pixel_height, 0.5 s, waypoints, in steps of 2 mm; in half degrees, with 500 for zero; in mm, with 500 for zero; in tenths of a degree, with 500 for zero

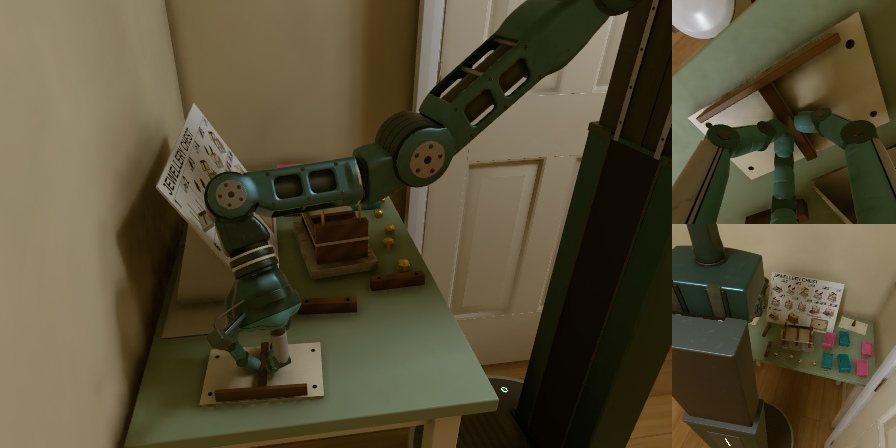R -101 511 502, 0 100 0, -56 0 83, 4, tips 0 -6 150, 17 10 152, -5 3 151. Base. Camera 1331, 0 49 87, 100 1 0

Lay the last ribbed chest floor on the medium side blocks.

R267350422500500500533t500528479i461478466m535480463 B500500500
